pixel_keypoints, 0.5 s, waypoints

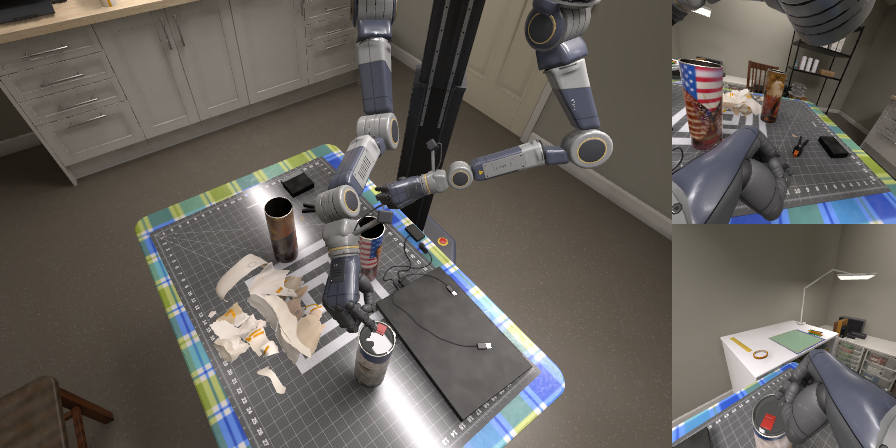R 65 190 695, 48 82 31, -43 53 -73, 0, tips 21 44 80, 17 47 124, 6 43 75, -10 41 66, -22 38 60. L 128 -103 1129, -58 -2 81, 74 -43 52, 0, tips 21 -44 80, 18 -46 124, 6 -44 74, -10 -40 66, -22 -39 59. Camera 909, 0 -63 -77

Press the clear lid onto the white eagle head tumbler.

R474506447517584425511594427t501500501i500501500m500501500r500499500l500500500 L570443500543445500539448500t500500501i499499500m500500500r500500501l500500500
